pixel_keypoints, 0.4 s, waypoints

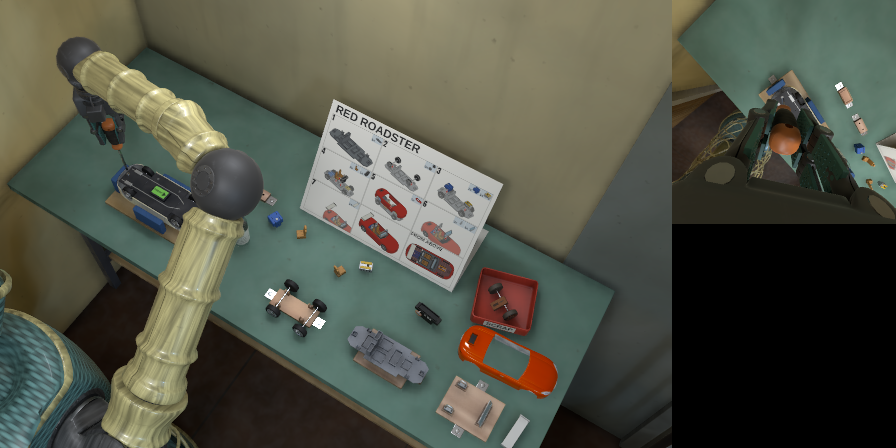R -496 -206 1660, 0 49 87, 99 -9 5, 28. Camera 2355, 1 -50 -87

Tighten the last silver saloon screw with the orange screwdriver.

R262309500269369497282351504
